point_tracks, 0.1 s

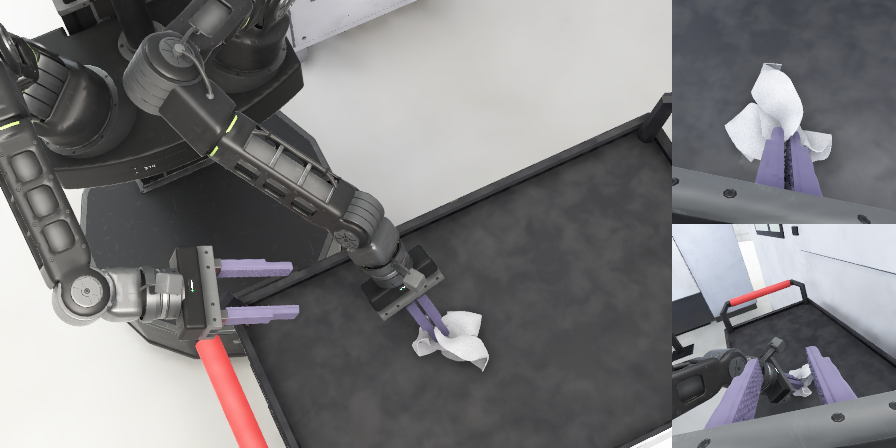R -67 87 1464, 93 -1 36, 16 90 -40, 49. L 157 164 1738, 49 65 58, -81 58 4, 4. Camera 2539, -5 -39 -92
0: (194.1, 292.0, 1.420)
1: (280.1, 265.2, 1.478)
2: (287.7, 314.2, 1.450)
10: (400.8, 280.8, 1.669)
11: (430.0, 333.4, 1.739)
12: (442.6, 324.5, 1.738)

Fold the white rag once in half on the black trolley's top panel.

0: (193.7, 292.2, 1.420)
1: (279.8, 265.5, 1.478)
2: (287.3, 314.5, 1.450)
10: (378.7, 296.8, 1.665)
11: (408.2, 348.8, 1.736)
12: (421.6, 339.4, 1.735)
